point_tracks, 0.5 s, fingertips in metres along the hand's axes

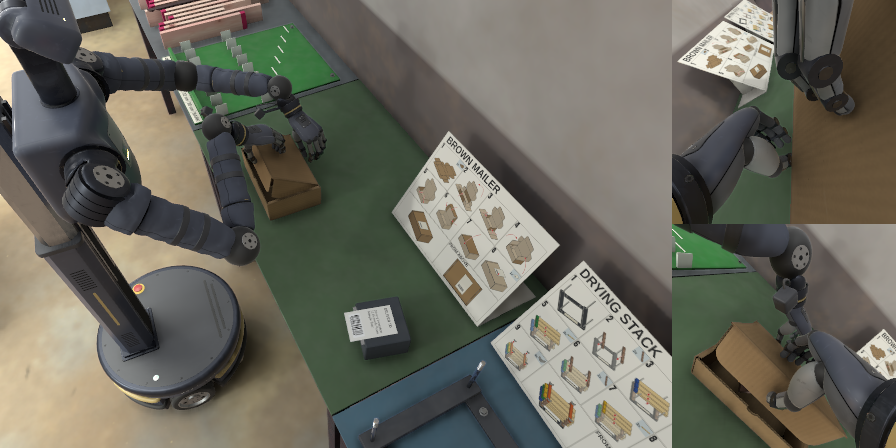R -208 -210 1422, 12 53 84, 77 -59 26, 59, tips 15 8 124, 21 82 125, 4 83 125, -12 83 122, -27 86 109. L -88 -214 1522, 8 67 74, -71 -48 51, 16, tips 15 -31 124, 21 -62 125, 4 -62 125, -12 -63 122, -27 -64 109. Base. Camera 1933, 0 -61 -79
0: (253.6, 122.9, 1.321)
1: (253.4, 159.1, 1.411)
2: (275.0, 144.4, 1.432)
3 thumb: (0.015, 0.008, 0.124)
4 index: (0.021, 0.082, 0.125)
5 middle: (0.004, 0.083, 0.125)
6 ring: (-0.012, 0.083, 0.122)
7 little: (-0.027, 0.086, 0.109)
10: (302.2, 123.5, 1.433)
11: (303.3, 152.5, 1.531)
12: (311.0, 157.2, 1.512)
13 thumb: (0.015, -0.031, 0.124)
14 index: (0.021, -0.062, 0.125)
15 middle: (0.004, -0.062, 0.125)
16 ring: (-0.012, -0.063, 0.122)
17 little: (-0.027, -0.064, 0.109)
base: (0.000, 0.000, 0.000)

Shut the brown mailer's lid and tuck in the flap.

0: (254.4, 123.9, 1.325)
1: (256.6, 158.5, 1.417)
2: (274.1, 146.4, 1.433)
3 thumb: (0.015, 0.014, 0.124)
4 index: (0.021, 0.083, 0.125)
7 little: (-0.028, 0.086, 0.109)
10: (302.4, 123.5, 1.433)
11: (303.4, 152.5, 1.531)
12: (311.2, 157.1, 1.513)
